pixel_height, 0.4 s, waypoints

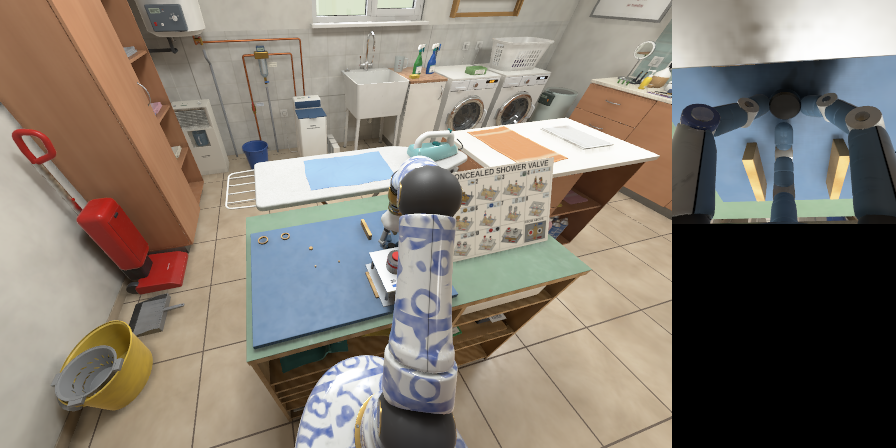R 192 649 596, 1 100 0, -94 1 33, 25, tips 0 -23 146, 19 14 146, -14 8 144. Base. Camera 685, 0 68 73, 100 0 0

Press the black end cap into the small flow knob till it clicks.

R390242036500500500509t500495500i505502500m494504500 B500500500
